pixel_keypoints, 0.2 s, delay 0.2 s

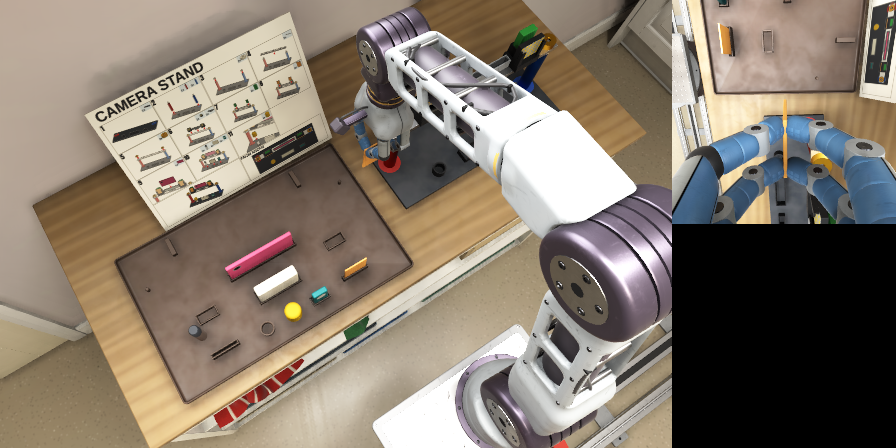R 71 -136 918, -1 35 94, -53 -80 29, 0, tips 18 -6 146, 18 8 146, -18 8 146, -18 -6 146. Camera 1097, 0 -34 -94

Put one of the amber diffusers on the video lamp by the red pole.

R600227499591303499584290499t500512494i500483491m500481490r500519490
